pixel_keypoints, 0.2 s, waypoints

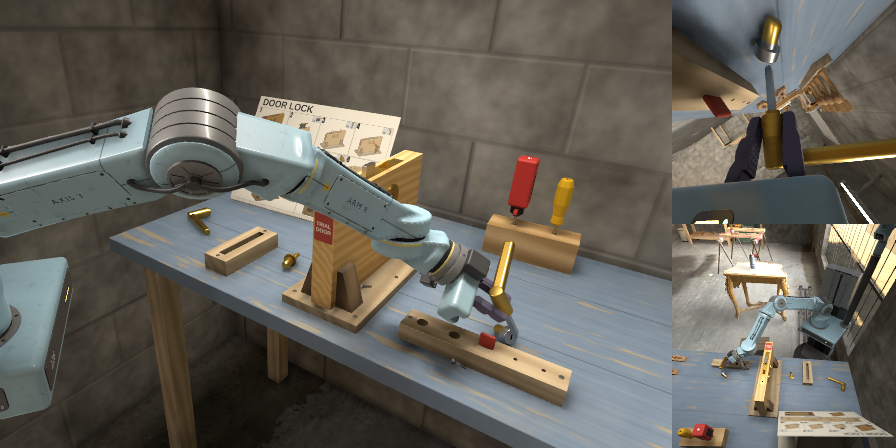R 257 118 706, 82 56 10, 41 -70 58, 23. Base. Camera 486, 5 -91 -42

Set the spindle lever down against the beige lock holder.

R605519477667593487669578469 B500500500
